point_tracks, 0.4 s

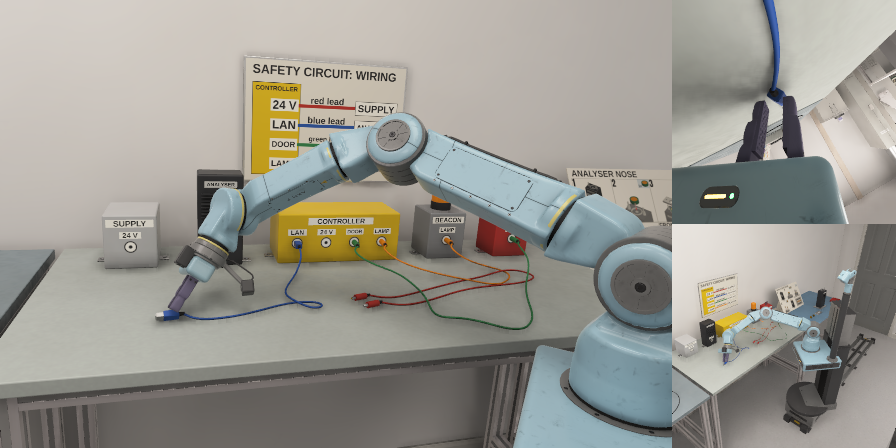R -276 139 912, -46 84 -29, 42 -9 -91, 18. Base. Camera 1230, 6 -97 -25
0: (212.8, 244.5, 0.947)
1: (174.5, 302.5, 0.929)
2: (177.7, 303.6, 0.895)
base: (0.000, 0.000, 0.000)

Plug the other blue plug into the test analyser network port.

0: (213.7, 248.0, 0.940)
1: (174.9, 306.2, 0.924)
2: (178.1, 307.9, 0.889)
